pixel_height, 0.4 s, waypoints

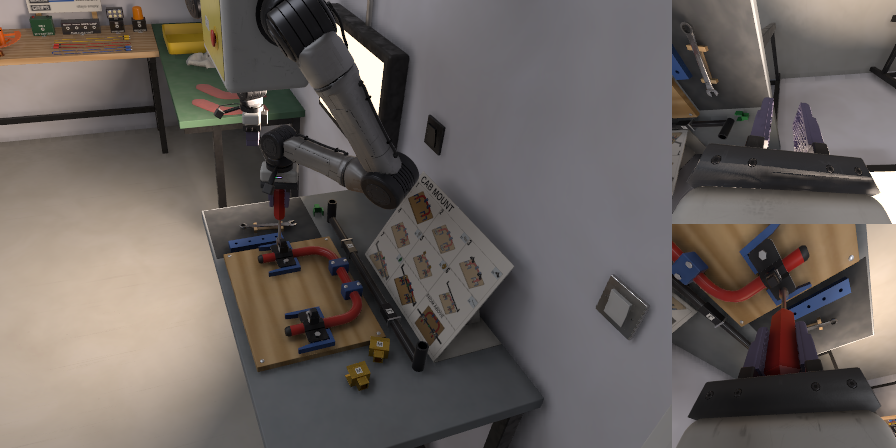R -105 797 1206, 0 100 0, -100 0 0, 29. L -218 786 1530, 0 100 -1, -9 1 100, 28. Base. Camera 993, 3 58 81, 100 -6 0

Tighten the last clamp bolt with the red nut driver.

R279200193500513500471 L252138207 B500500500
